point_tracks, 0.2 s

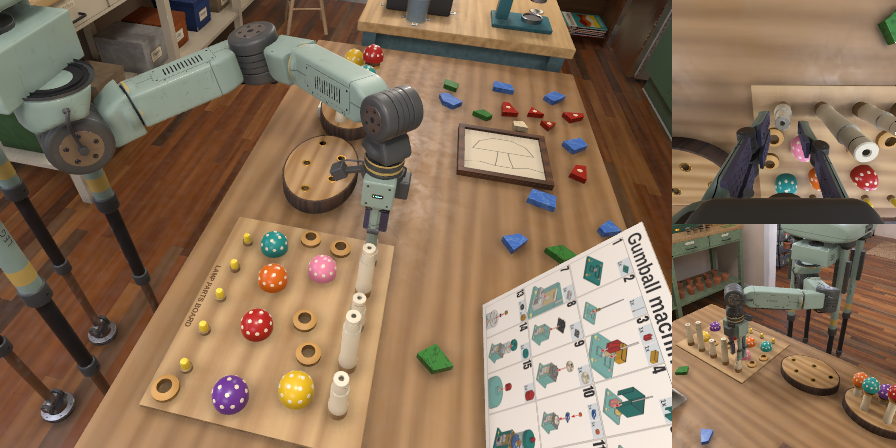R 69 12 814, -4 70 71, -21 69 -69, 36. Base. Camera 689, 5 -70 -71
0: (380.3, 179.4, 0.728)
1: (375.0, 219.3, 0.833)
2: (370.3, 240.6, 0.794)
base: (0.000, 0.000, 0.000)

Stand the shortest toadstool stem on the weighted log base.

0: (378.9, 186.6, 0.741)
1: (373.6, 226.3, 0.843)
2: (369.5, 244.8, 0.809)
